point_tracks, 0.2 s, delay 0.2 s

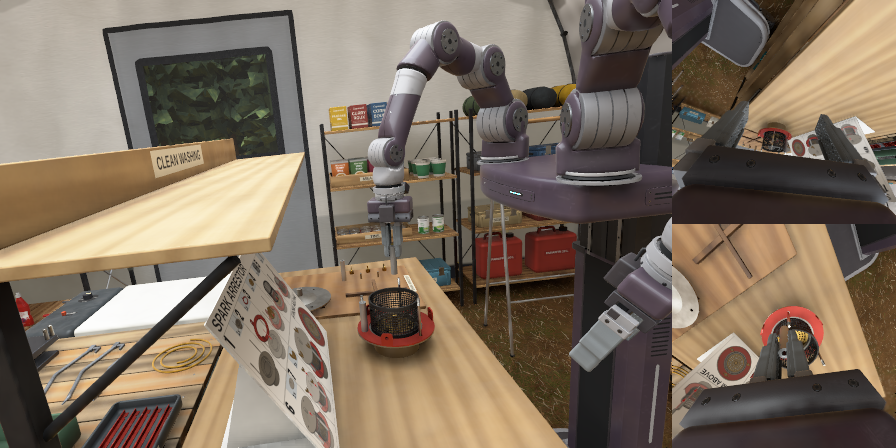R 133 61 922, 10 97 23, 94 -1 -34, 14. L 350 151 515, -17 77 61, -83 22 -51, 94. Base. Camera 1271, -10 -97 -23
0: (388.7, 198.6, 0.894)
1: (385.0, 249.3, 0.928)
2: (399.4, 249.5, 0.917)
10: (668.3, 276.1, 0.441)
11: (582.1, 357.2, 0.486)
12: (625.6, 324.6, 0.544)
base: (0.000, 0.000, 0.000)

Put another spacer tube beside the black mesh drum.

0: (392.0, 200.7, 0.894)
1: (391.7, 251.4, 0.925)
2: (400.2, 251.4, 0.919)
10: (668.3, 275.9, 0.442)
11: (582.1, 357.0, 0.486)
12: (625.5, 324.5, 0.544)
